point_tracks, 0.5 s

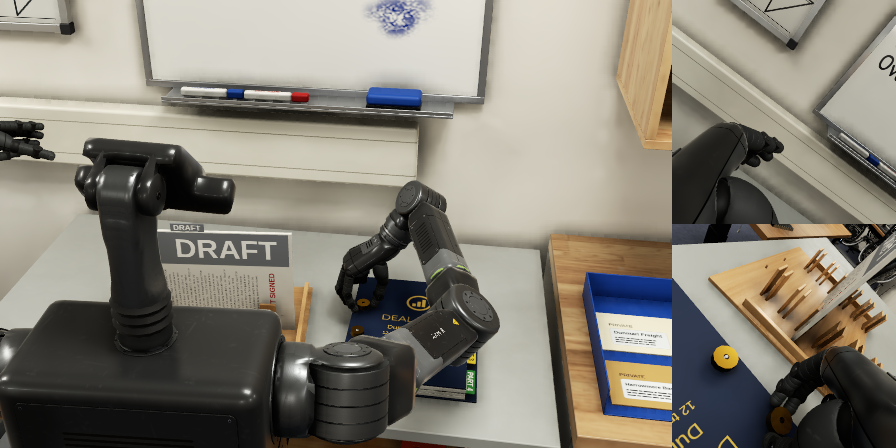R 53 149 1520, 0 87 50, -99 8 -13, 22, tips 15 29 125, 24 66 126, 7 66 126, -10 40 66, -22 39 60. L -505 -141 1382, 85 4 52, 44 46 -77, 96, tips 15 12 123, 21 -106 124, 4 -106 125, -13 -107 122, -28 -104 102. Base. Camera 1823, -1 -86 -50
0: (363.9, 247.6, 1.460)
1: (373.9, 300.5, 1.523)
2: (351.9, 302.5, 1.518)
3: (0.015, 0.029, 0.125)
4: (0.024, 0.066, 0.126)
5: (0.007, 0.066, 0.126)
6: (-0.010, 0.040, 0.066)
7: (-0.022, 0.039, 0.060)
10: (-35.3, 134.1, 1.319)
11: (46.7, 154.2, 1.337)
12: (35.7, 128.5, 1.426)
13: (0.015, 0.012, 0.123)
14: (0.021, -0.106, 0.124)
15: (0.004, -0.106, 0.125)
16: (-0.013, -0.107, 0.122)
17: (-0.028, -0.104, 0.102)
base: (0.000, 0.000, 0.000)

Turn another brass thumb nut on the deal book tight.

0: (363.8, 246.9, 1.459)
1: (368.6, 302.0, 1.516)
2: (357.4, 300.1, 1.522)
3: (0.016, 0.042, 0.121)
4: (0.023, 0.059, 0.123)
5: (0.006, 0.060, 0.123)
6: (-0.010, 0.040, 0.063)
7: (-0.020, 0.039, 0.056)
10: (-35.7, 134.2, 1.319)
11: (46.3, 154.3, 1.336)
12: (35.4, 128.6, 1.426)
